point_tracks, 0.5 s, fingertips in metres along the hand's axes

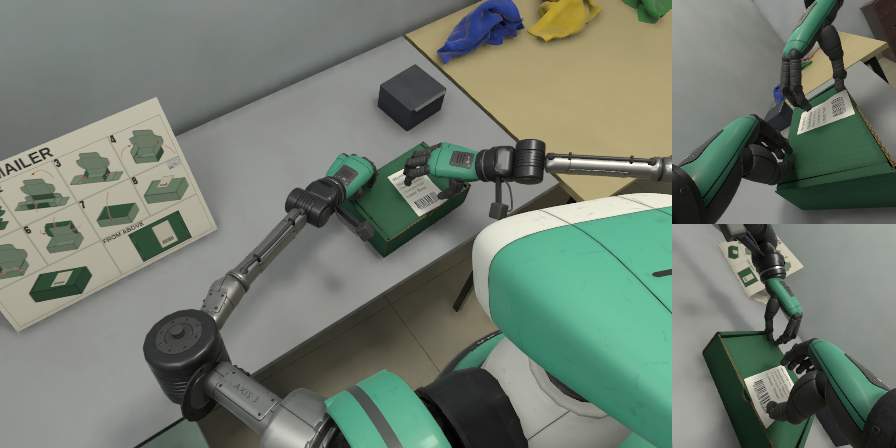R 182 -75 1069, -27 33 91, -90 -42 -11, 59, tips 15 10 124, 21 83 126, 4 84 125, -13 84 121, -27 86 109. L 58 -76 1091, 19 16 97, -54 84 -3, 6, tips 15 -37 124, 21 -58 126, 4 -58 125, -12 -58 122, -28 -61 109. Base. Camera 1777, 2 -52 -85
0: (452.8, 160.5, 0.961)
1: (442.1, 194.4, 1.074)
2: (407.9, 177.8, 1.065)
3 thumb: (0.015, 0.010, 0.124)
4 index: (0.021, 0.083, 0.126)
5 middle: (0.004, 0.084, 0.125)
6 ring: (-0.013, 0.084, 0.121)
7 little: (-0.027, 0.086, 0.109)
10: (354.6, 171.2, 0.975)
11: (359.9, 191.3, 1.091)
12: (366.7, 180.7, 1.092)
13 thumb: (0.015, -0.037, 0.124)
14 index: (0.021, -0.058, 0.126)
15 middle: (0.004, -0.058, 0.125)
16 ring: (-0.012, -0.058, 0.122)
17 little: (-0.028, -0.061, 0.109)
base: (0.000, 0.000, 0.000)

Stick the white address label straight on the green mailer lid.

0: (454.9, 157.1, 0.965)
1: (444.9, 191.4, 1.079)
2: (409.5, 178.7, 1.067)
6 ring: (-0.013, 0.083, 0.122)
10: (354.4, 175.0, 0.986)
11: (357.3, 198.4, 1.101)
12: (368.4, 181.4, 1.103)
13 thumb: (0.014, -0.021, 0.127)
16 ring: (-0.013, -0.058, 0.122)
